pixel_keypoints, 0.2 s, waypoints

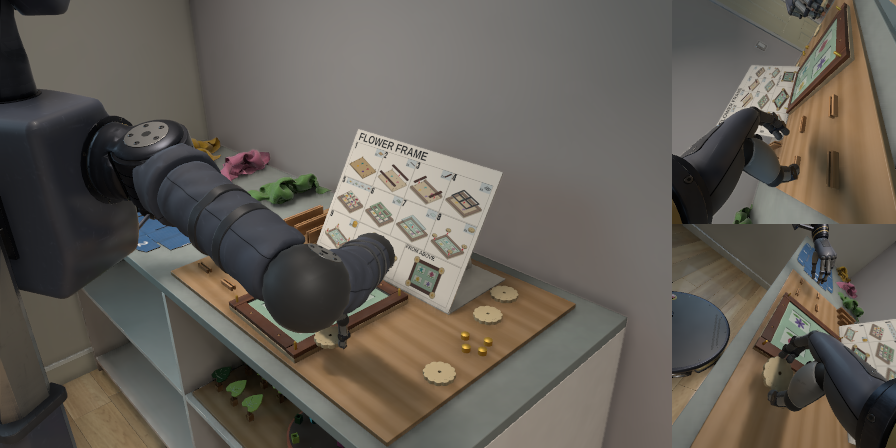R -10 196 1105, 5 90 43, -60 -32 73, 53, tips 15 12 124, 24 79 125, 6 80 125, -10 42 56, -22 42 51. L -278 44 1455, 54 59 61, -82 20 53, 48, tips 15 -15 124, 23 -78 125, 6 -79 125, -10 -40 66, -21 -39 60. Base. Camera 748, -5 -90 -44

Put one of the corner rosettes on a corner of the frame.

R473558516486651522468632511t501511499i499492500m500497499r500501499l500501499 L349481500372530501395522499t501501500i500499500m500500500r500500500l500500500 B500500500
